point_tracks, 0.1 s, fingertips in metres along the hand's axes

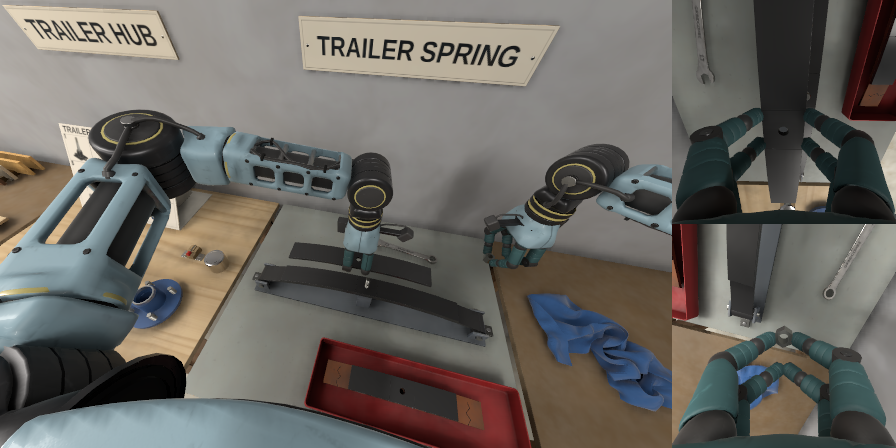R 358 69 490, 0 65 76, -5 -76 65, 12, tips 19 -14 130, 19 14 130, -19 5 127, -19 -7 128. L 52 78 509, 0 64 77, -23 75 -62, 39, tips 19 27 131, 19 -28 131, -19 -28 131, -19 27 131. Base. Camera 609, 0 -65 -76
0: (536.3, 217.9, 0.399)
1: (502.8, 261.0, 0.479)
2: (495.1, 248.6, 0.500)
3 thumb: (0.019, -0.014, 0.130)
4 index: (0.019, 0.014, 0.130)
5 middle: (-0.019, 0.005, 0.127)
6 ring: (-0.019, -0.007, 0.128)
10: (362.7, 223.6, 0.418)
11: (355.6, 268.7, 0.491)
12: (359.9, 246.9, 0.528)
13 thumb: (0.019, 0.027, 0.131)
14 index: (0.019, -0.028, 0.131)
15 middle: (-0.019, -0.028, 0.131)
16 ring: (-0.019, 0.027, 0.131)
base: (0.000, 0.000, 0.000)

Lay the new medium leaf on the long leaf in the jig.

0: (536.5, 218.3, 0.399)
1: (501.5, 258.9, 0.483)
2: (496.7, 251.1, 0.496)
3 thumb: (0.020, -0.006, 0.127)
4 index: (0.018, 0.000, 0.124)
5 middle: (-0.019, 0.000, 0.125)
6 ring: (-0.019, 0.000, 0.125)
10: (375.6, 238.4, 0.403)
11: (366.8, 279.7, 0.481)
12: (369.6, 262.4, 0.508)
13 thumb: (0.019, 0.006, 0.124)
14 index: (0.019, 0.002, 0.120)
15 middle: (-0.019, 0.002, 0.120)
16 ring: (-0.019, -0.002, 0.119)
